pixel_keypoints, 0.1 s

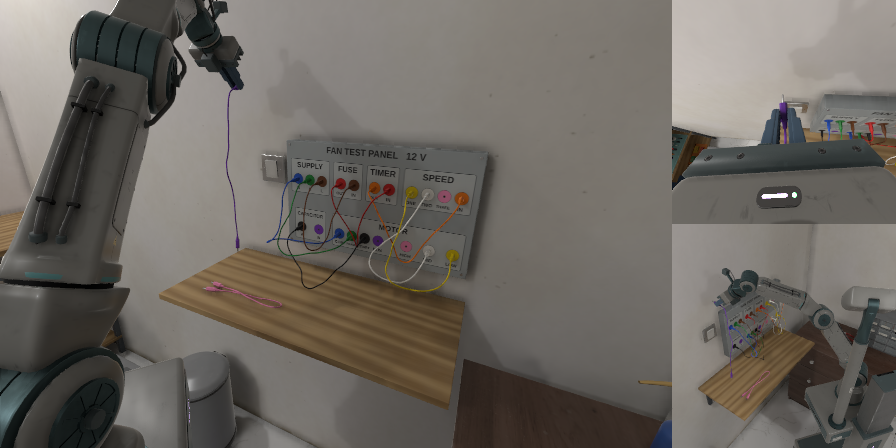R -265 -372 826, 20 37 91, 96 13 -26, 10. Base. Camera 487, 2 -94 -34

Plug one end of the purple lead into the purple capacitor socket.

R375229500397290498403290502 B500500500
